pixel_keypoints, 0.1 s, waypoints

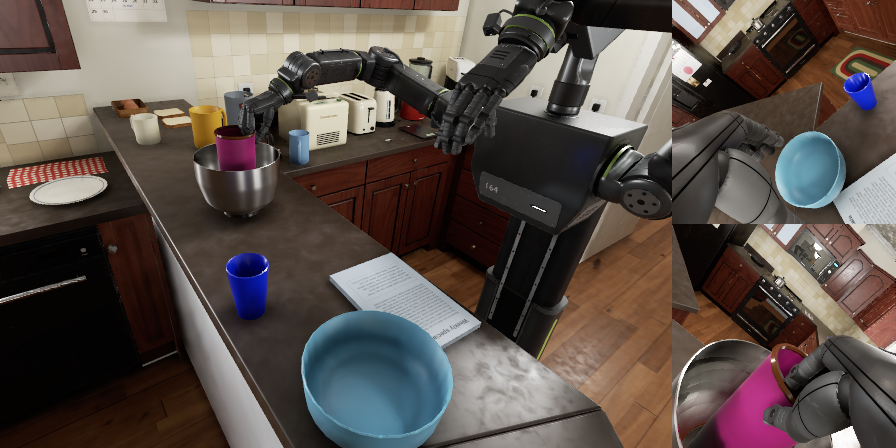R -194 -200 894, -27 90 34, -77 1 -64, 0, tips 14 32 104, 17 44 106, 5 41 102, -10 41 102, -23 50 92. L 178 -118 513, -5 85 52, 82 -27 51, 81, tips 13 10 103, 18 -89 104, 3 -89 105, -11 -90 102, -24 -88 86. Camera 1609, 5 -85 -52

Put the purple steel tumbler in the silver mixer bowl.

R427294500422373502411370497t499496500i500506500m500506501r500506500l500506500 L652221499652360500605376499
